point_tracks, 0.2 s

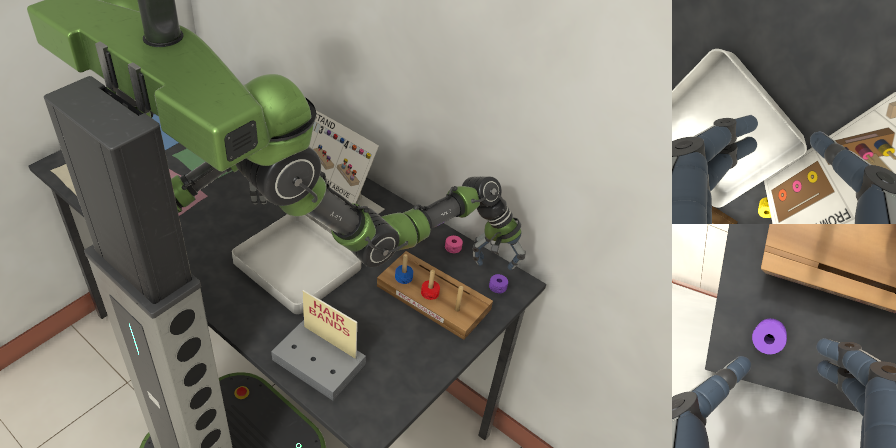R 421 99 1849, 0 73 69, -94 -23 24, 63, tips 0 -41 145, 12 39 146, -12 40 146. L -209 -89 1941, 0 73 68, -1 -68 73, 50, tips 0 34 145, 12 -33 146, -12 -33 146. Base. Camera 2214, 0 -73 -69
0: (502.3, 227.6, 1.766)
1: (510.7, 264.4, 1.839)
2: (479.3, 256.8, 1.859)
3: (0.000, -0.041, 0.145)
4: (0.012, 0.039, 0.146)
5: (-0.012, 0.040, 0.146)
10: (255.9, 156.4, 1.859)
11: (260.3, 182.7, 1.967)
12: (258.6, 199.2, 1.916)
13: (0.000, 0.034, 0.145)
14: (0.012, -0.033, 0.146)
15: (-0.012, -0.033, 0.146)
base: (0.000, 0.000, 0.000)

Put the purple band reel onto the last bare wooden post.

0: (507.4, 237.2, 1.776)
1: (515.9, 273.4, 1.849)
2: (484.4, 266.0, 1.869)
3: (0.000, -0.040, 0.145)
4: (0.012, 0.039, 0.147)
5: (-0.012, 0.039, 0.146)
10: (255.9, 156.4, 1.859)
11: (260.3, 182.8, 1.967)
12: (258.5, 199.2, 1.916)
